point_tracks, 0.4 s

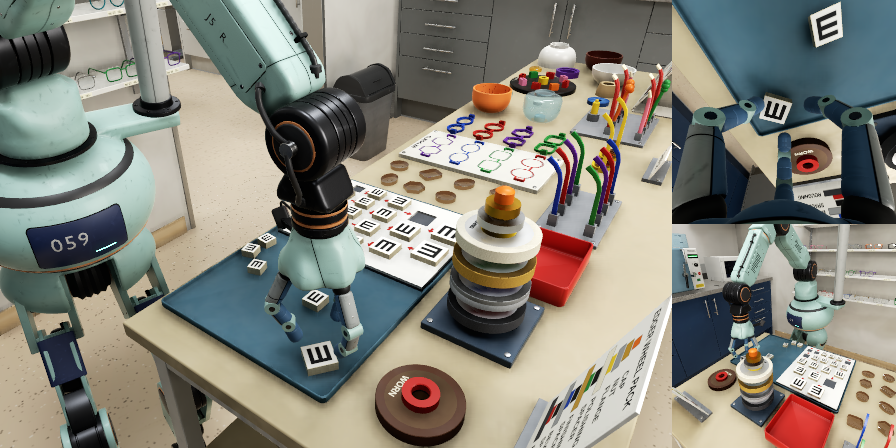R -14 127 628, 2 85 53, 100 -5 5, 52, tips 0 -34 147, 30 17 147, -29 18 147. Base. Camera 485, -2 -85 -52
0: (320.1, 246.2, 0.564)
1: (293.4, 329.9, 0.626)
2: (353.2, 326.3, 0.629)
3: (0.000, -0.034, 0.147)
4: (0.030, 0.017, 0.147)
5: (-0.029, 0.018, 0.147)
base: (0.000, 0.000, 0.000)

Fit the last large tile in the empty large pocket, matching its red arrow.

0: (314.2, 260.3, 0.564)
1: (287.5, 343.6, 0.624)
2: (347.1, 338.7, 0.630)
